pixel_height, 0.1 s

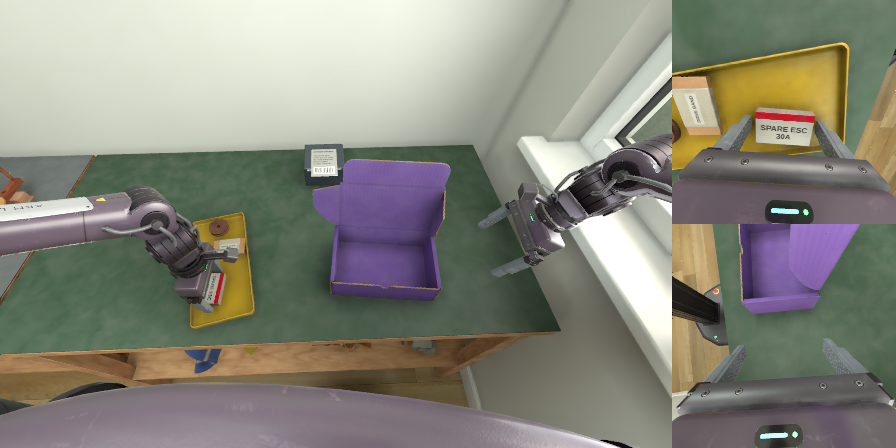R 335 539 324, -47 88 3, 7 0 100, 110. L -295 654 278, 0 100 0, 2 0 -100, 91. Base. Head 6 54. Camera 672, 0 81 58, 100 0 0

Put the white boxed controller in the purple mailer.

R491246133 L211287019500500500497 B500500500
